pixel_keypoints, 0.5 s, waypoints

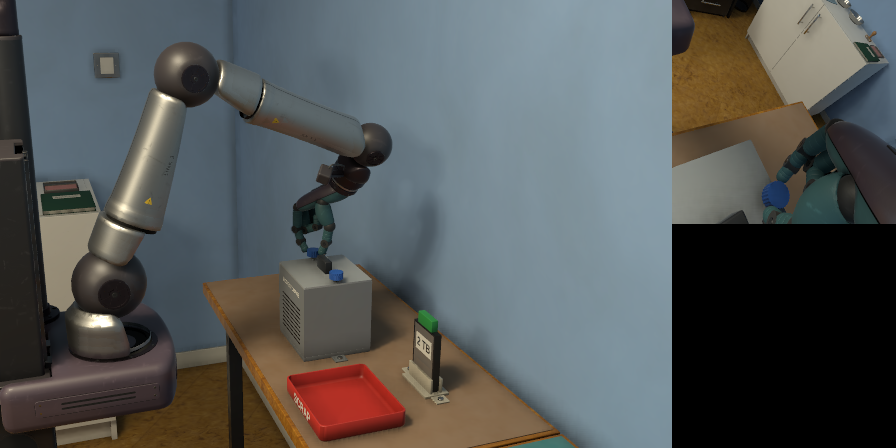R -43 44 1524, -1 96 29, -82 -17 54, 14, tips 15 27 124, 16 66 125, 7 45 62, -10 43 56, -22 42 51. Camera 1493, 1 -96 -29

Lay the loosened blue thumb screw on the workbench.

R477438499473535494480526505t500497500i500502500m500499507r500498506l500498504
